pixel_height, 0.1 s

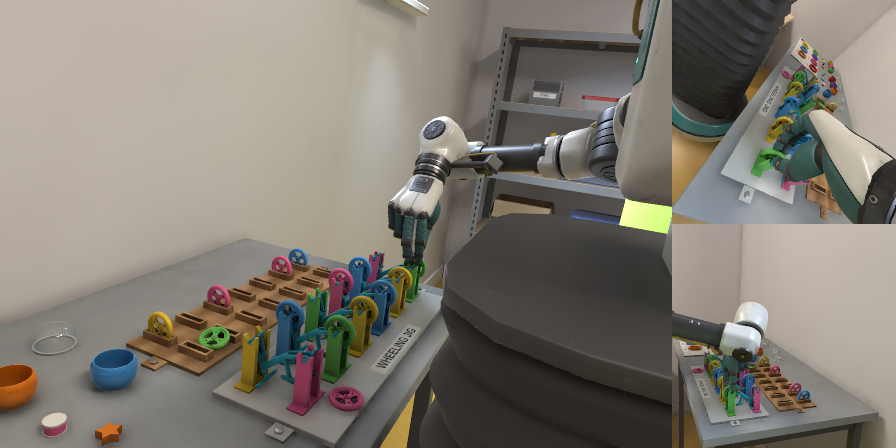R 167 269 839, -2 100 -3, -48 -4 -88, 7, tips 15 33 124, 24 54 125, 7 56 125, -10 43 56, -22 42 51. Base. Camera 359, 3 26 96, 100 -10 0

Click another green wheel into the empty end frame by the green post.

R415254089500500500513t500495500i500509500m500508500r500498504l501498504 B500500500
